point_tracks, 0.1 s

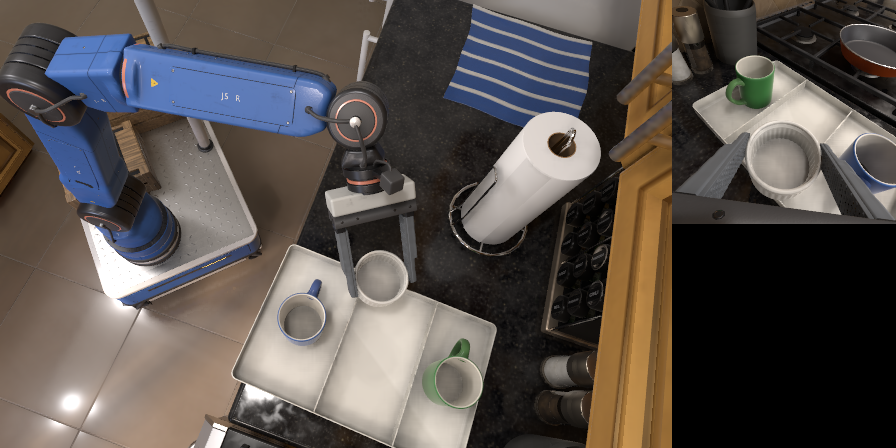R 76 93 742, 16 91 39, -96 23 -14, 89. Camera 843, 5 -35 -93
0: (371.6, 212.9, 0.695)
1: (411.9, 271.5, 0.749)
2: (349.1, 287.7, 0.734)

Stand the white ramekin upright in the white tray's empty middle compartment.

0: (382.1, 237.4, 0.686)
1: (412.1, 302.3, 0.735)
2: (351.8, 307.9, 0.726)
